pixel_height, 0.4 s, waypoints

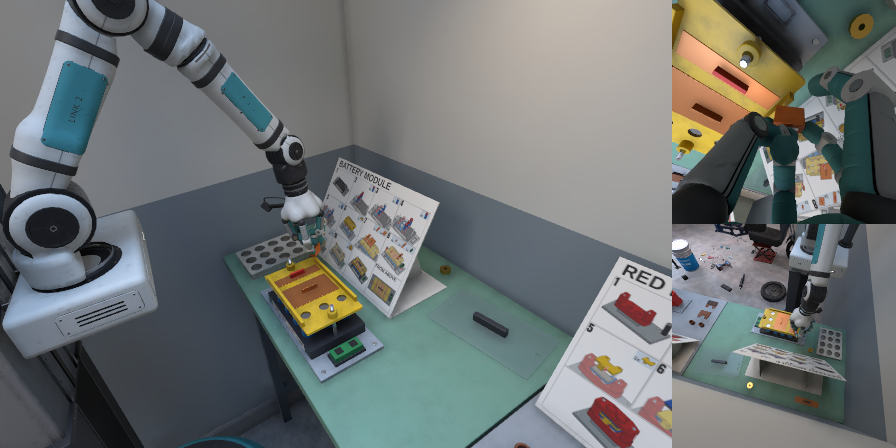R -111 513 808, 13 99 -6, 94 -10 31, 22, tips 0 9 133, 47 -15 147, 16 22 147, 12 -16 93, -16 -7 149. Base. Camera 656, -5 49 87, 100 10 0

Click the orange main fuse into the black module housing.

R289250109497546497485t500502498i500500500m487488492r500500500l513510492
